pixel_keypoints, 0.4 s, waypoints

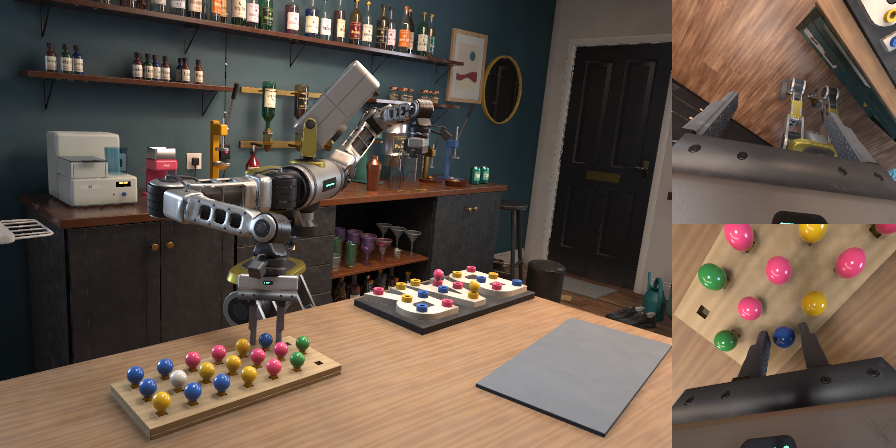R -133 218 1058, -4 100 -6, -100 -5 -8, 37. L 254 -154 1777, -6 98 20, -31 17 -93, 110. Base. Camera 473, 6 -98 -20

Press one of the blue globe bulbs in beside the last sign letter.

R432572499439666498421665500 L581370500
